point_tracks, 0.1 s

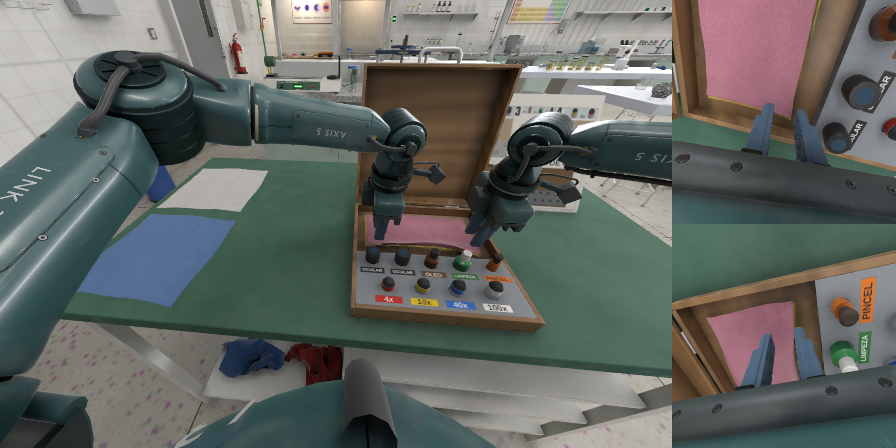R 291 23 469, 1 68 73, -8 73 -68, 24. L 94 10 485, 0 68 73, -10 73 -68, 24. Base. Head 6 40. Camera 1181, 0 -77 -64
0: (504.9, 188.4, 0.382)
1: (470.2, 226.2, 0.484)
2: (477.4, 242.2, 0.454)
10: (387.8, 182.9, 0.397)
11: (378.6, 235.6, 0.470)
12: (378.0, 220.5, 0.500)
base: (0.000, 0.000, 0.000)
head: (0.098, 0.700)

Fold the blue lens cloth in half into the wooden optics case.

0: (514.0, 170.7, 0.362)
1: (476.8, 215.6, 0.462)
2: (485.2, 231.2, 0.431)
10: (391.8, 165.7, 0.375)
11: (381.3, 224.9, 0.445)
12: (380.4, 210.1, 0.476)
